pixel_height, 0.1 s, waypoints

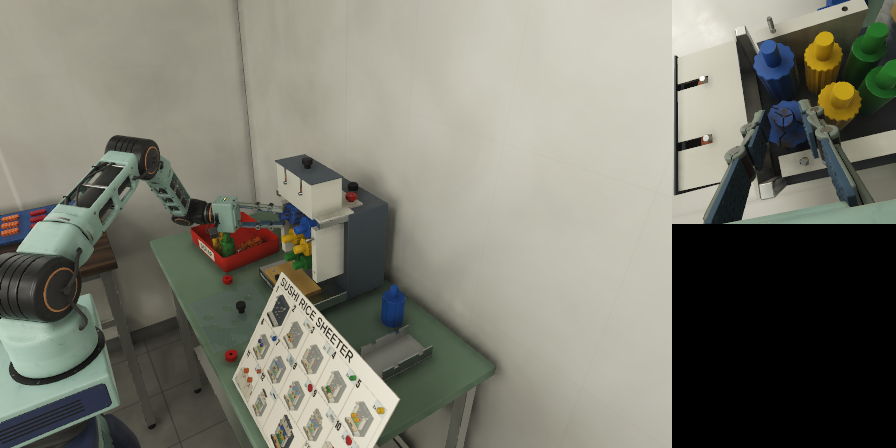R -173 592 1135, 99 0 -11, 0 100 1, 37. Base. Camera 841, 0 48 88, 100 0 0

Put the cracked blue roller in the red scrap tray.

R278215249500499500463 B500500500
